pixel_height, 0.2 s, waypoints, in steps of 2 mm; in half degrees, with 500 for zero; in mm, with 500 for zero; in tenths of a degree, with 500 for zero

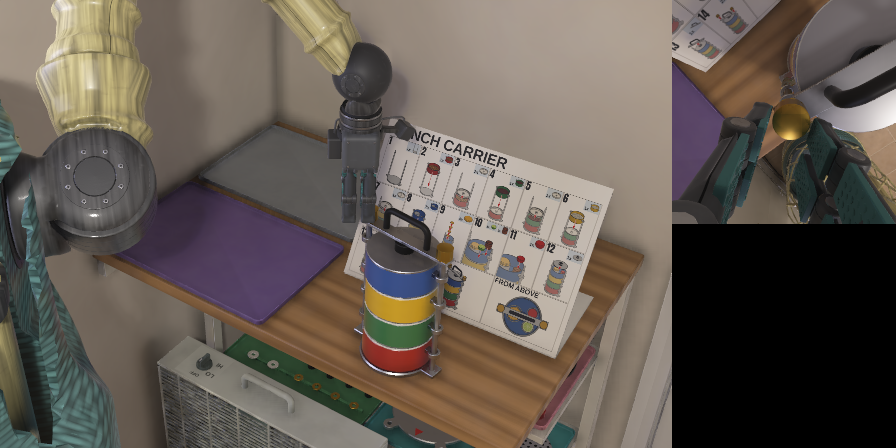R 54 857 1240, 1 100 1, 2 1 -100, 31. Base. Camera 1985, 1 59 81, 100 -2 0

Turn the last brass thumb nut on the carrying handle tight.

R359206565500447500500 B500500500
